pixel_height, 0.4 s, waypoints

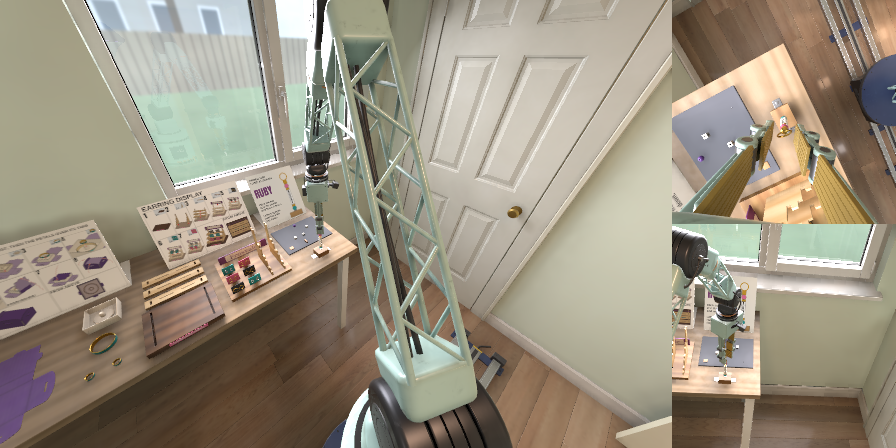R -73 624 808, 1 100 0, 7 0 -100, 36. Base. Camera 790, 0 60 80, 100 0 0

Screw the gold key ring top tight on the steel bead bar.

R319226166499422501500 B500500500
